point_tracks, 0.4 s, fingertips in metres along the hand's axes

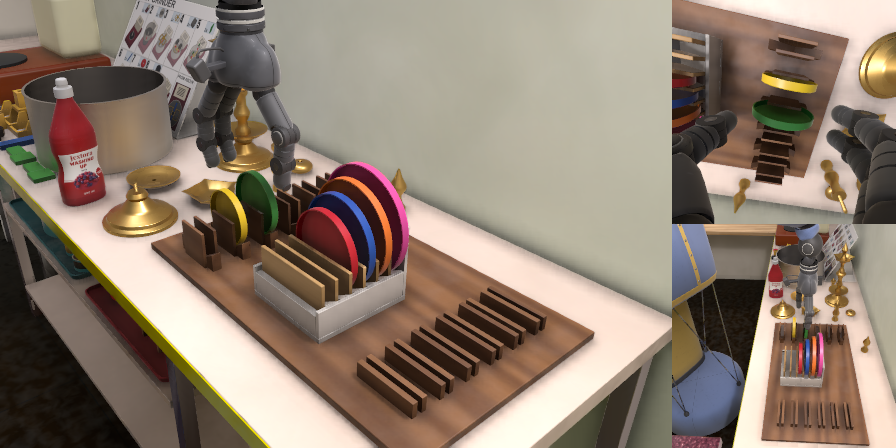R -119 -85 873, -1 89 46, -74 -32 59, 104, tips 0 -64 177, 15 62 178, -15 62 178. Camera 471, 0 -88 -47
0: (243.1, 74.4, 0.817)
1: (279.6, 173.4, 0.836)
2: (219.8, 150.1, 0.910)
3 thumb: (0.000, -0.064, 0.177)
4 index: (0.015, 0.062, 0.178)
5 middle: (-0.015, 0.062, 0.178)

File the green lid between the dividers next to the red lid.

0: (243.5, 81.0, 0.822)
1: (279.9, 179.4, 0.841)
2: (220.2, 155.5, 0.915)
3 thumb: (0.000, -0.065, 0.177)
4 index: (0.015, 0.063, 0.178)
